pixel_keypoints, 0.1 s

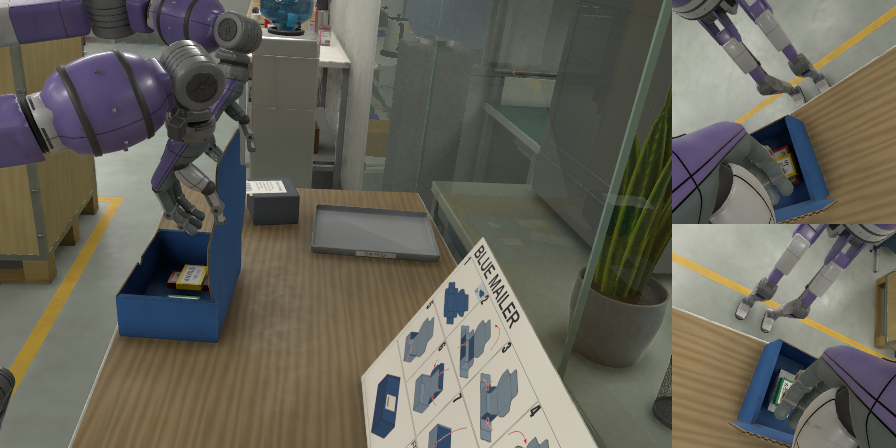R -193 -4 899, 43 79 44, -86 22 46, 35, tips 15 22 124, 21 72 126, 4 71 125, -13 72 122. L -190 -140 1193, 43 84 32, 87 -49 11, 35, tips 15 -22 124, 21 -72 125, 4 -72 125, -12 -73 122. Base. Camera 636, 8 -90 -42

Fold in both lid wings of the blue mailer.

R325425515381519517357528513t500504500i500495500m500496500r500496500 L374331513414406511391422512t500496500i500504500m500504500r500505500 B500500500
